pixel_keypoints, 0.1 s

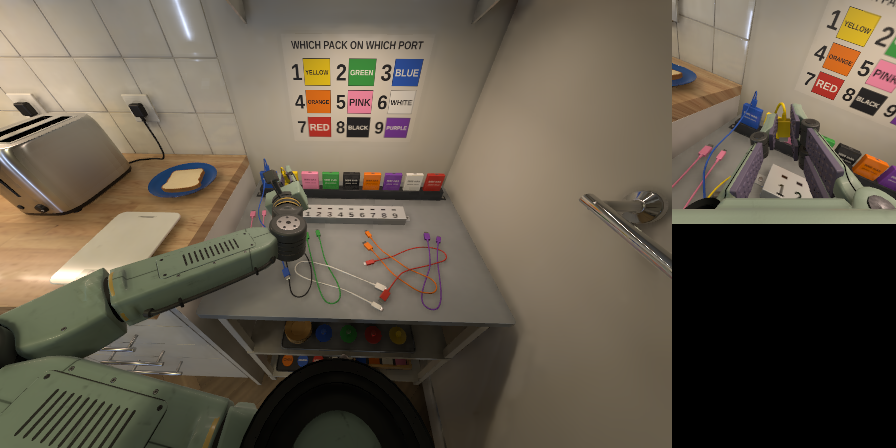R -135 -127 609, -19 -62 76, 93 -37 -7, 16. Base. Head 1 45. Camera 529, 0 -71 -70

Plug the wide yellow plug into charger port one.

R459484602458448585464445587 B500500500 E499500
